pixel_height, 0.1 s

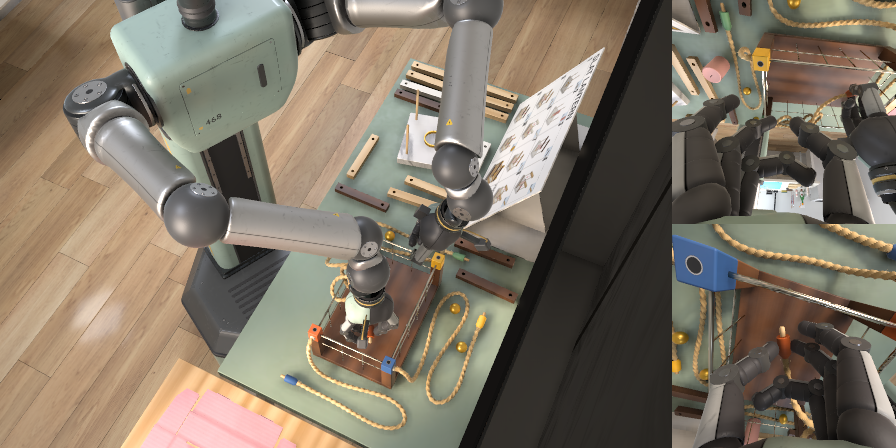R -10 1359 584, 0 100 -4, -100 0 10, 11, tips 0 -15 144, 23 24 147, 0 14 148, -23 -21 97. L 91 1237 704, -31 94 14, -43 0 -90, 14, tips 0 16 145, 23 -57 147, 0 -16 147, -23 22 98. Base. Camera 1442, -5 85 52, 100 6 0

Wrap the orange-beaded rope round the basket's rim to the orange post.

R367320129496503501489t500506497i500500500m500491497r500500500 L419246205500500500499t500500500i500500501m500500500r500500501 B500500500
